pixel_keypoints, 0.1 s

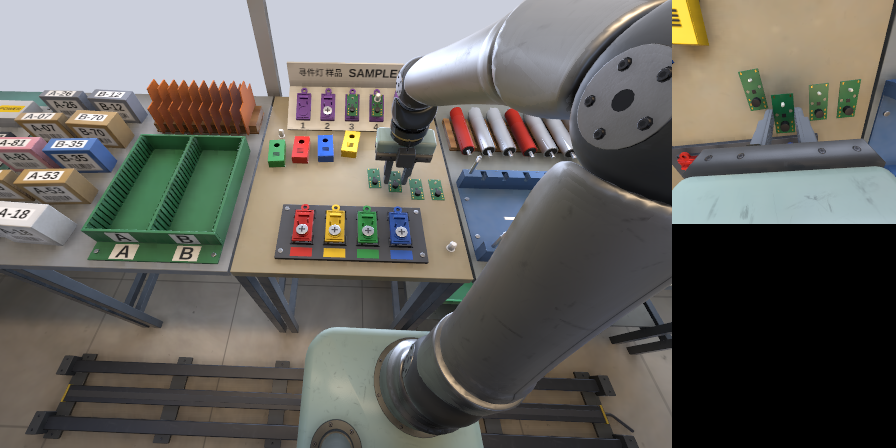R 136 -105 632, 0 54 84, 100 5 -3, 29. Camera 513, 0 -54 -84

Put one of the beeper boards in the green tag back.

R563372432542437443562439443
